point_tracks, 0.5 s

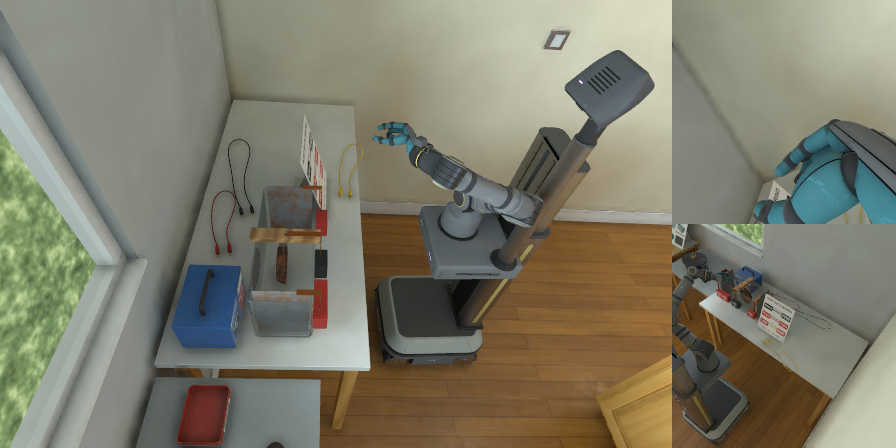R 111 -233 987, -94 -15 32, 31 -76 57, 16, tips 12 19 105, 13 59 105, 5 36 63. Base. Camera 1906, 7 -65 -76
0: (425.7, 135.5, 0.949)
1: (376.5, 136.4, 0.977)
2: (380.0, 127.4, 0.997)
3: (0.012, 0.019, 0.105)
4: (0.013, 0.059, 0.105)
5: (0.005, 0.036, 0.063)
base: (0.000, 0.000, 0.000)

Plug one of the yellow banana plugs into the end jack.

0: (393.6, 97.4, 1.049)
1: (350.6, 110.4, 1.067)
2: (350.5, 101.2, 1.086)
5: (0.005, 0.037, 0.063)
